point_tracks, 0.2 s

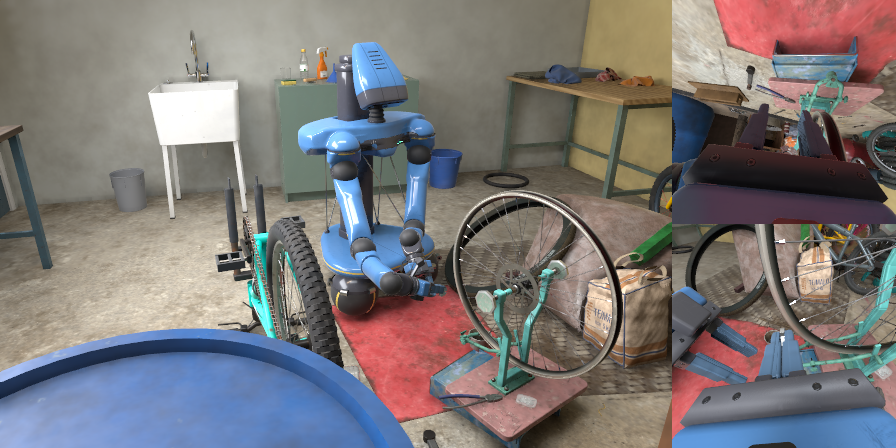R 363 229 1785, 82 15 55, 54 13 -83, 5. L 333 259 1863, 23 92 -32, 93 -12 34, 42. Base. Camera 1270, -2 -93 -38
0: (413.1, 285.1, 1.719)
1: (435.6, 287.1, 1.795)
2: (440.7, 288.7, 1.774)
10: (416.1, 262.8, 1.902)
11: (432.8, 292.1, 1.874)
12: (418.0, 295.0, 1.852)
base: (0.000, 0.000, 0.000)

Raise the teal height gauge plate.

0: (413.1, 285.2, 1.719)
1: (436.1, 287.2, 1.793)
2: (440.2, 288.5, 1.777)
10: (422.6, 273.7, 1.907)
11: (440.6, 302.3, 1.886)
12: (426.5, 306.4, 1.862)
